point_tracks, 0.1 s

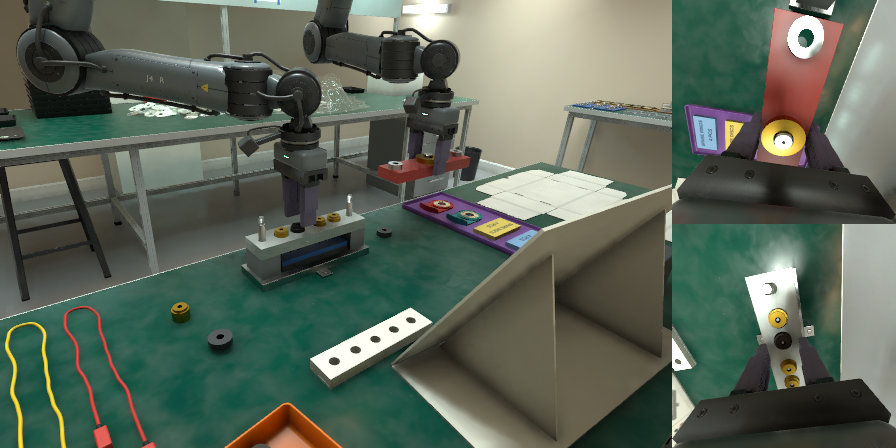R -64 -18 736, -3 91 42, -61 -35 71, 42. L 192 -126 880, -4 91 42, -61 -35 71, 58. Base. Camera 1179, 3 -91 -42
0: (298.7, 146.5, 0.686)
1: (308.9, 218.8, 0.714)
2: (289.9, 207.4, 0.758)
10: (433.2, 105.9, 0.829)
11: (411.7, 159.2, 0.907)
12: (440.0, 168.4, 0.852)
base: (0.000, 0.000, 0.000)

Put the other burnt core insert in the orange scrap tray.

0: (296.5, 154.7, 0.688)
1: (306.6, 226.5, 0.716)
2: (287.8, 214.7, 0.760)
10: (434.0, 104.2, 0.828)
11: (414.3, 158.4, 0.903)
12: (438.9, 166.3, 0.855)
